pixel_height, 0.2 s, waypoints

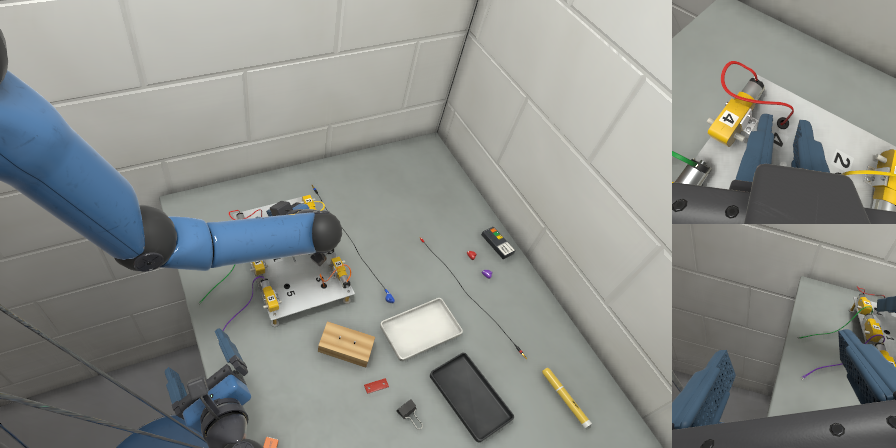R -165 863 367, -44 31 84, 76 -37 53, 94. L -79 919 710, -51 63 58, 75 -1 66, 22. Base. Camera 983, 6 79 61, 100 -8 0

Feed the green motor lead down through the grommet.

R197356121 L268220076489508500500 B500500500
